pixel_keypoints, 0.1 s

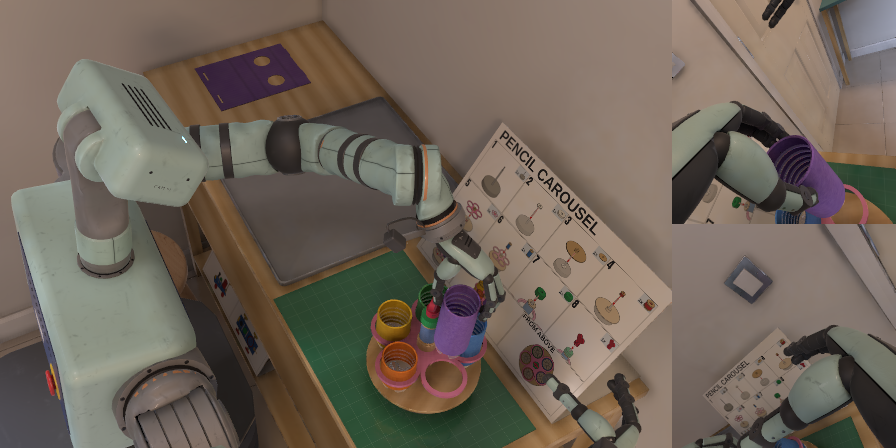R 285 181 838, -22 -69 69, 91 11 40, 81, tips 13 -10 103, 18 89 104, 3 90 105. L 172 111 1005, -9 80 60, -94 -27 22, 49, tips 13 -8 104, 18 -71 106, 3 -68 106. Base. Camera 1116, 1 -66 -75

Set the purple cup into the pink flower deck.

R800870500 L637550532598638529643658531t500499500i500500500m500501500
